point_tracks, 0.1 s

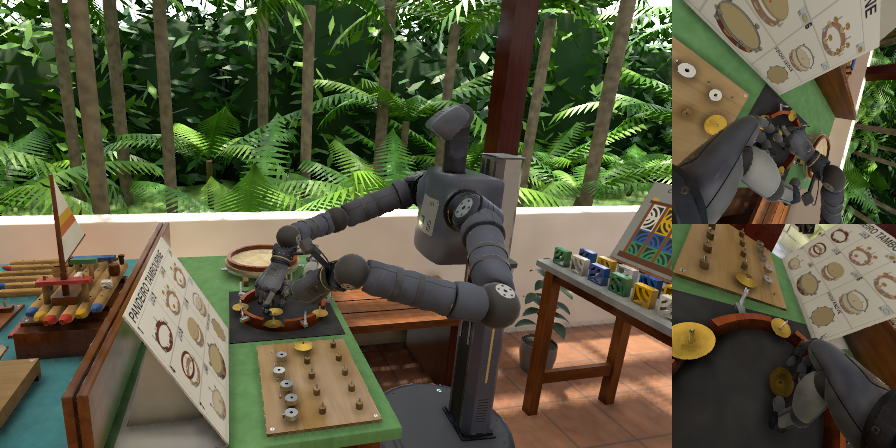R -175 251 1273, -5 97 24, -37 20 -91, 32, tips 15 14 108, 16 79 109, 6 43 74, -10 40 66, -21 39 59. L -91 116 1088, -23 -26 94, 65 -76 -5, 40, tips 15 -8 120, 15 -82 116, 6 -44 75, -10 -40 66, -21 -39 60. Base. Camera 581, 4 -96 -26
0: (274.5, 271.2, 1.245)
1: (278.2, 307.3, 1.297)
2: (269.3, 314.3, 1.249)
3: (0.015, 0.014, 0.108)
4: (0.016, 0.079, 0.109)
5: (0.006, 0.043, 0.074)
6: (-0.010, 0.040, 0.066)
7: (-0.021, 0.039, 0.059)
10: (305.9, 290.2, 0.975)
11: (305.8, 261.3, 1.086)
12: (290.0, 279.6, 1.089)
13: (0.015, -0.008, 0.120)
14: (0.015, -0.082, 0.116)
15: (0.006, -0.044, 0.075)
16: (-0.010, -0.040, 0.066)
17: (-0.021, -0.039, 0.060)
base: (0.000, 0.000, 0.000)

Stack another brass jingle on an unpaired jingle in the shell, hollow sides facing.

0: (274.5, 272.8, 1.247)
1: (278.2, 308.8, 1.299)
2: (269.2, 315.9, 1.251)
5: (0.006, 0.044, 0.074)
6: (-0.010, 0.040, 0.065)
10: (306.0, 290.2, 0.975)
11: (305.0, 262.2, 1.086)
12: (290.8, 278.6, 1.089)
13: (0.015, -0.014, 0.117)
14: (0.015, -0.081, 0.117)
15: (0.006, -0.044, 0.073)
16: (-0.010, -0.041, 0.065)
17: (-0.021, -0.040, 0.058)
